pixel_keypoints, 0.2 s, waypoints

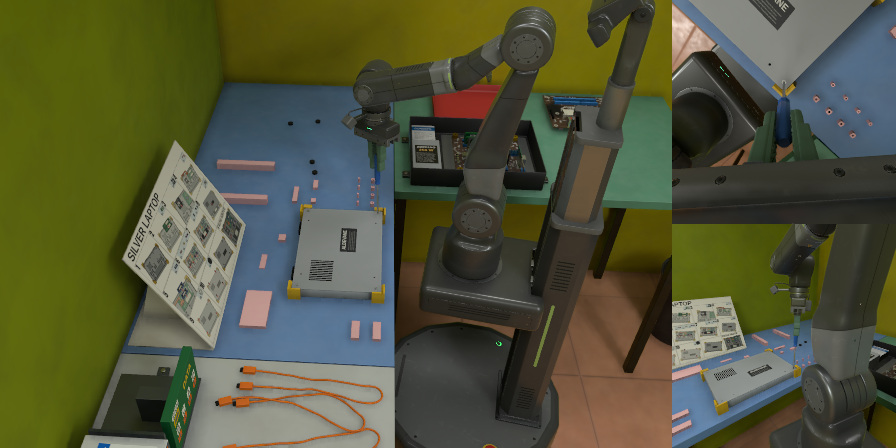R 103 -148 1691, 5 84 54, -70 -36 62, 13. Base. Camera 1151, 0 -76 -65

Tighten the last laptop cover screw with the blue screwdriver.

R539344499542414500538407499 B499501499
